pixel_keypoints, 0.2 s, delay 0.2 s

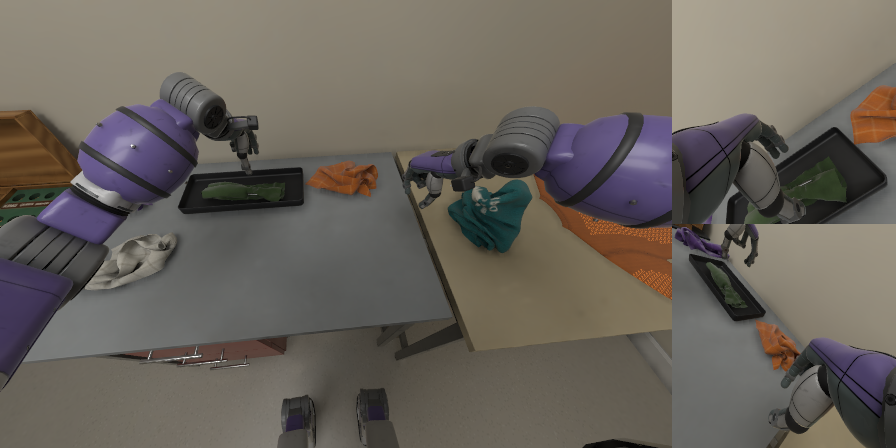R 180 -63 508, 0 58 82, -50 -71 50, 19, tips 15 23 124, 15 71 125, 6 44 75, -10 40 66. L -222 -167 580, 0 57 82, 9 82 -57, 66, tips 15 -6 124, 24 -87 126, 6 -87 125, -10 -40 66. Base. Head -5 55. Camera 1342, 0 -57 -82

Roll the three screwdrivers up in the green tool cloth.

R597391499585468496571448502t500500500i500500500m500500500r500500499 L397336500412419504416388496t500500500i500500500r500500499 B502559499
